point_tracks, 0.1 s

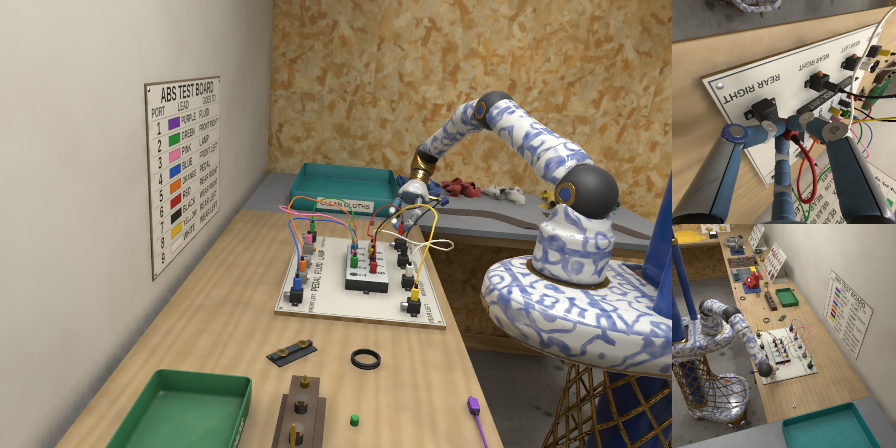R 194 10 1422, -33 88 -33, -52 -47 -72, 6, tips 0 -7 144, 12 5 144, -13 5 145. Base. Camera 516, 8 -95 -31
0: (414.1, 190.7, 1.462)
1: (404.4, 228.6, 1.432)
2: (400.6, 224.4, 1.413)
3: (0.000, -0.007, 0.144)
4: (0.012, 0.005, 0.144)
5: (-0.013, 0.005, 0.145)
base: (0.000, 0.000, 0.000)

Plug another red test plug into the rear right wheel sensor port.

0: (414.6, 190.2, 1.460)
1: (404.7, 228.8, 1.434)
2: (400.2, 223.9, 1.411)
3: (-0.001, -0.002, 0.141)
4: (-0.018, -0.004, 0.123)
5: (0.020, -0.004, 0.120)
